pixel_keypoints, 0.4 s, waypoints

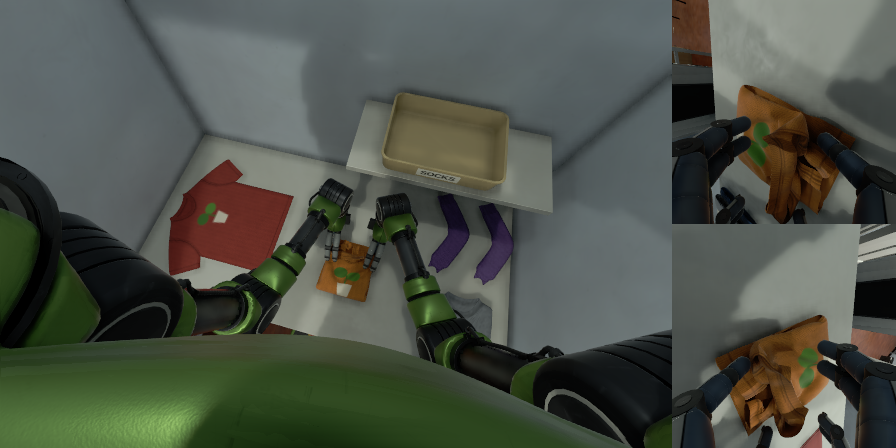R 113 106 936, -23 81 55, -27 49 -83, 70, tips 0 -44 145, 12 43 147, -12 42 146. L -8 79 952, -8 84 53, 14 -52 84, 69, tips 0 44 145, 12 -42 147, -12 -42 147. Base. Camera 967, 0 -39 -92

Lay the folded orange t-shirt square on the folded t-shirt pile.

R545519453538533481530570496t500500499i500500500m500500500 L495502455499519482493557496t500500500i500500500m500500500
